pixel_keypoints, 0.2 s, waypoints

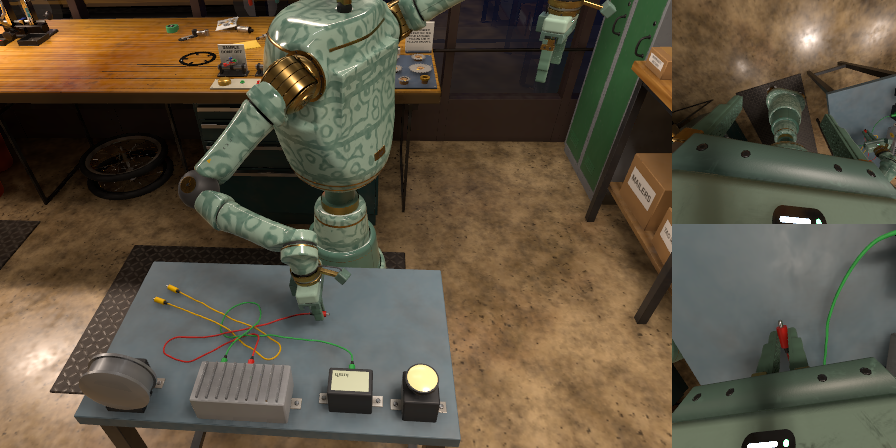R -39 209 1134, 18 76 62, -6 64 -77, 12. L 491 -362 1103, 4 76 65, -56 55 -62, 110. Base. Camera 937, -4 -76 -65

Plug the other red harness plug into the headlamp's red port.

R483577486493626481491636490 L724184500
